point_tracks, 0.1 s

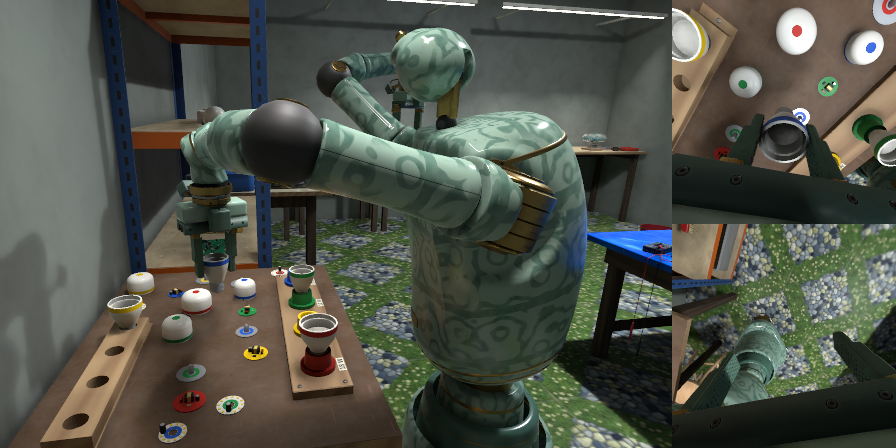R 217 -279 1286, -2 96 26, 65 -19 74, 110. L -218 78 757, -3 96 27, 82 -13 56, 46. Base. Camera 411, 2 -96 -27
0: (408.3, 91.1, 1.255)
1: (394.1, 132.7, 1.238)
2: (416.5, 131.6, 1.334)
10: (210.9, 200.9, 0.725)
11: (232.0, 262.5, 0.776)
12: (196.1, 269.6, 0.738)
base: (0.000, 0.000, 0.000)

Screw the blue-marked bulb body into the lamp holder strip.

0: (408.4, 91.1, 1.255)
1: (394.2, 132.7, 1.238)
2: (416.6, 131.6, 1.334)
10: (231.3, 195.7, 0.763)
11: (247.9, 254.1, 0.816)
12: (220.0, 261.6, 0.775)
